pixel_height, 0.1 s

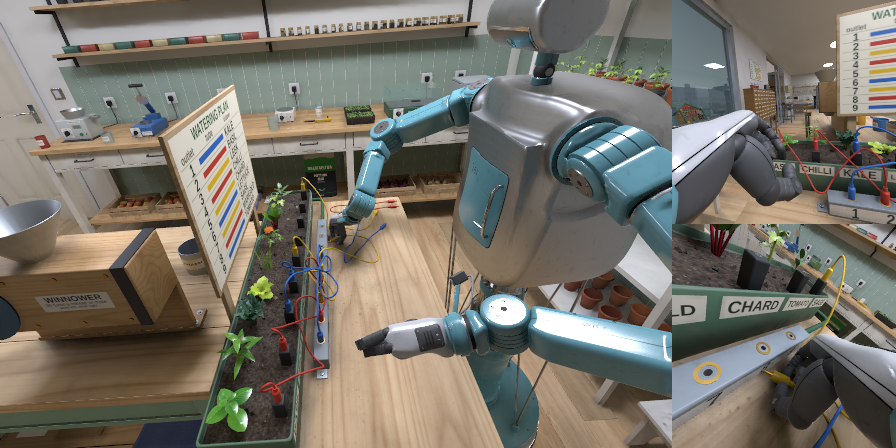R -44 657 911, -17 98 -8, -39 0 92, 0, tips 17 35 105, 19 58 107, 6 43 70. L 26 481 364, -64 65 41, 74 41 53, 12, tips 17 -28 106, 17 -66 108, 6 -44 74. Base. Camera 652, -4 54 84, 100 7 0

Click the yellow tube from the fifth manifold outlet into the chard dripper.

R334238007501499500499t501509496i502491496m500500497 L368340170500500500501t500501500i500500500m500500499 B500500500
